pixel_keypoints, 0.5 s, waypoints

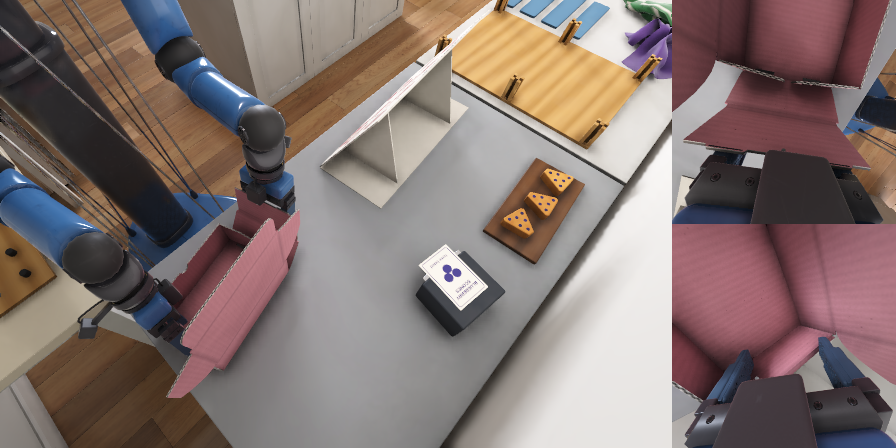R -276 208 666, 36 71 61, 64 29 -72, 94. L -142 -22 773, -9 61 79, -87 -43 23, 80. Base. Camera 748, 0 -46 -89

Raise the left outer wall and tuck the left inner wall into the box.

R314617521343644521367691540 L407457425399492448439523447 B500500500
